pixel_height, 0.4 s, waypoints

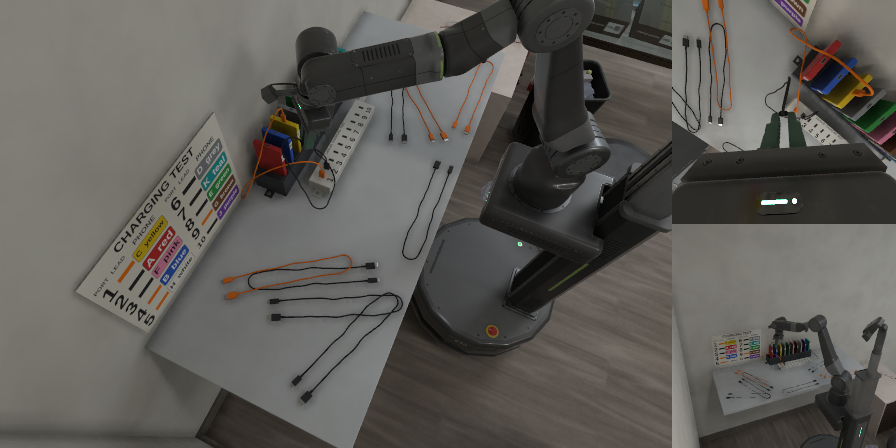R -63 747 593, -14 99 -6, -35 0 94, 11. Base. Camera 991, 0 89 46, 100 0 0

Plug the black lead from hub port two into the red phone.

R299138229482439525489 B500500500
